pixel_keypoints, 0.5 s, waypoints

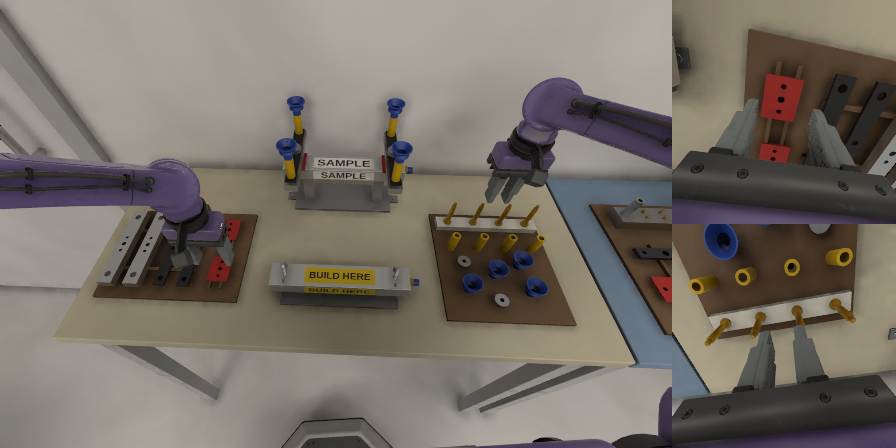R 346 -62 671, 0 61 79, -100 -3 2, 24. L -253 67 648, 0 61 79, -100 -3 2, 56. Base. Camera 1464, 0 -61 -79

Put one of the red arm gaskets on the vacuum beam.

R687389500 L364513536365561531400563531 B500500500
